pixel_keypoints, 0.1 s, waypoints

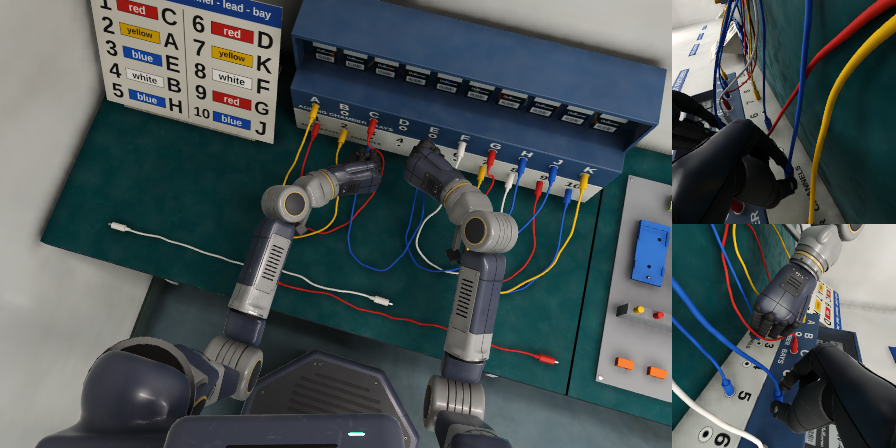R 174 -134 1097, 21 -61 76, -96 -27 5, 2, tips 15 34 124, 16 57 127, 7 44 64, -10 43 57, -22 42 52. L 63 -141 1188, 23 -70 67, -96 -28 4, 2, tips 14 -34 125, 16 -57 126, 7 -45 63, -10 -43 57, -22 -41 52. Base. Camera 1148, -1 -28 -96

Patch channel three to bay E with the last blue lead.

R585446500595393500587391500t501509498i501491497m500500500r500500500l500500500 L519451501527391501535394501t502486496i502515495m500501501r500500500l500500500 B501500500
